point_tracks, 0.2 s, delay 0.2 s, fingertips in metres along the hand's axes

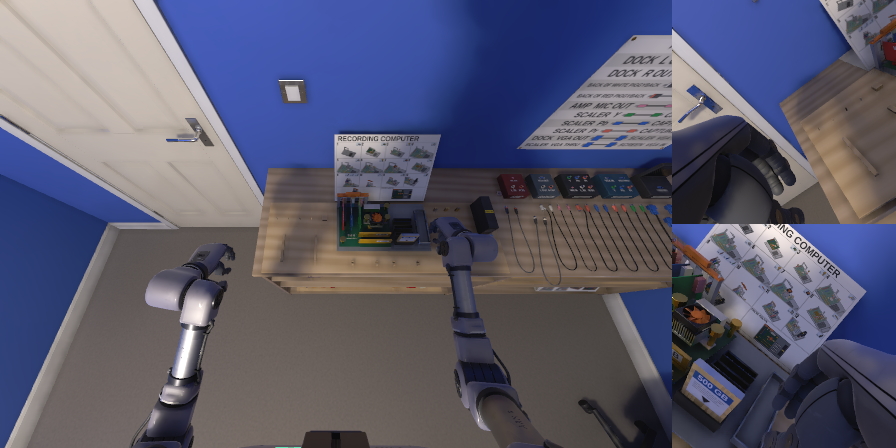R 363 42 827, 0 37 93, -7 -93 37, 20, tips 15 29 124, 22 64 126, 5 65 125, -11 40 65, -27 38 59. L -330 122 691, 0 41 91, 3 91 -41, 21, tips 15 -29 125, 22 -65 125, 5 -64 125, -11 -40 66, -27 -37 59. Base. Head 0 66. Camera 926, 0 -41 -91
0: (448.7, 222.1, 0.716)
1: (434.5, 239.5, 0.820)
2: (432.0, 229.3, 0.835)
3 thumb: (0.015, 0.029, 0.124)
4 index: (0.022, 0.064, 0.126)
5 middle: (0.005, 0.065, 0.125)
6 ring: (-0.011, 0.040, 0.065)
7 little: (-0.027, 0.038, 0.059)
10: (207.9, 251.0, 0.581)
11: (226.9, 269.1, 0.682)
12: (229.1, 256.1, 0.699)
13 thumb: (0.015, -0.029, 0.125)
14 index: (0.022, -0.065, 0.125)
15 middle: (0.005, -0.064, 0.125)
16 ring: (-0.011, -0.040, 0.066)
17 little: (-0.027, -0.037, 0.059)
base: (0.000, 0.000, 0.000)
head: (0.002, 1.148)

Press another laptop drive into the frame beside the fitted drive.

0: (480.6, 227.2, 0.699)
1: (461.7, 244.4, 0.803)
2: (459.2, 233.8, 0.817)
3 thumb: (0.015, 0.030, 0.124)
4 index: (0.022, 0.064, 0.125)
10: (208.2, 251.0, 0.581)
11: (227.1, 269.0, 0.682)
12: (229.3, 256.1, 0.699)
15 middle: (0.005, -0.065, 0.125)
16 ring: (-0.012, -0.040, 0.065)
